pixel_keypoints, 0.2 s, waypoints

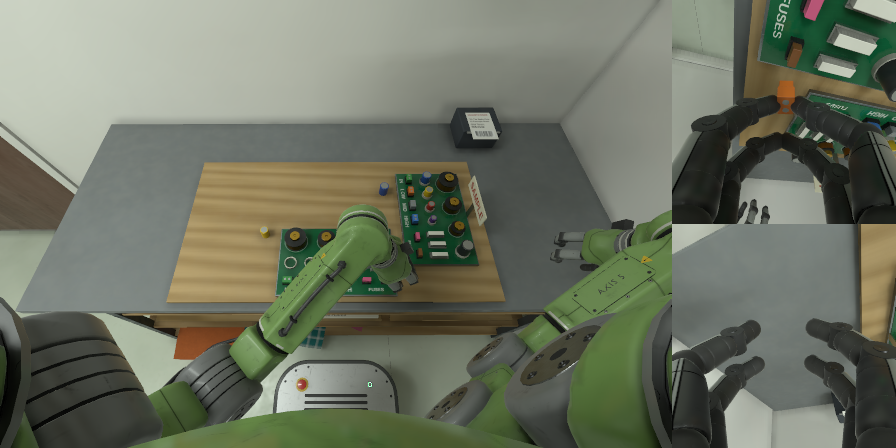R 515 67 658, 12 19 98, -94 -29 17, 37, tips 18 -27 146, 18 26 146, -18 26 147, -18 -26 147. L 149 104 679, 43 34 83, -25 -84 48, 7, tips 18 12 146, 18 -10 146, -18 -6 145, -18 3 145. Base. Head 0 60. Camera 739, 0 -50 -87

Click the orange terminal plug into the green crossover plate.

R779535501748550501724539499i500500500m500500500r500500500 L521543503539561498541573502t500470482i500542469m500540469r500461467 B500500500 E501500
